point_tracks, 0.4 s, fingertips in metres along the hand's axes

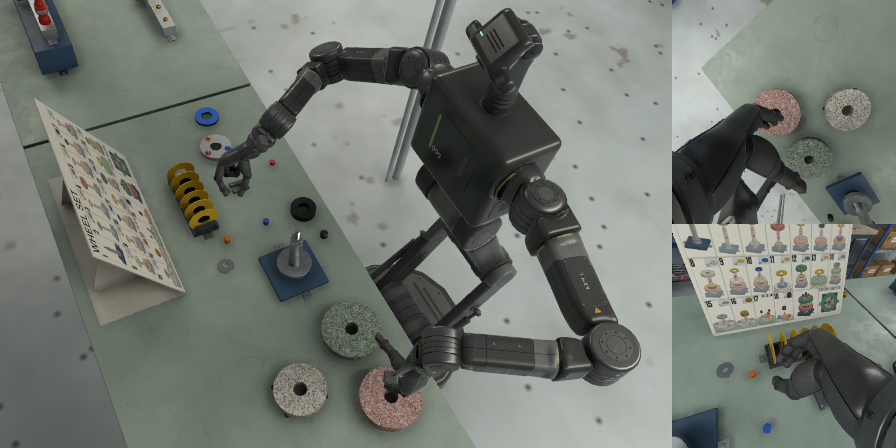R -263 -85 1619, -8 90 43, -99 -11 4, 20, tips 15 29 124, 24 64 125, 6 64 125, -10 40 66, -21 39 59. L 104 293 1333, -50 -18 85, -22 -92 -32, 96, tips 15 12 123, 21 -106 124, 4 -106 125, -13 -107 122, -28 -104 102. Base. Camera 2294, 11 -56 -82
0: (233.1, 145.6, 1.567)
1: (240.3, 190.8, 1.618)
2: (224.8, 189.1, 1.620)
3 thumb: (0.015, 0.029, 0.124)
4 index: (0.024, 0.064, 0.125)
5 middle: (0.006, 0.064, 0.125)
6 ring: (-0.010, 0.040, 0.066)
7 little: (-0.021, 0.039, 0.059)
10: (418.9, 384.1, 1.231)
11: (378.9, 337.9, 1.314)
12: (389.6, 384.5, 1.351)
13 thumb: (0.015, 0.012, 0.123)
14 index: (0.021, -0.106, 0.124)
15 middle: (0.004, -0.106, 0.125)
16 ring: (-0.013, -0.107, 0.122)
17 little: (-0.028, -0.104, 0.102)
base: (0.000, 0.000, 0.000)

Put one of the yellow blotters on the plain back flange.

0: (221.5, 132.3, 1.569)
1: (221.6, 177.2, 1.624)
2: (209.0, 172.2, 1.632)
3 thumb: (0.015, 0.030, 0.124)
4 index: (0.023, 0.062, 0.125)
5 middle: (0.006, 0.063, 0.125)
6 ring: (-0.010, 0.040, 0.067)
7 little: (-0.021, 0.039, 0.060)
10: (419.0, 384.0, 1.230)
11: (379.0, 337.9, 1.314)
12: (389.6, 384.6, 1.351)
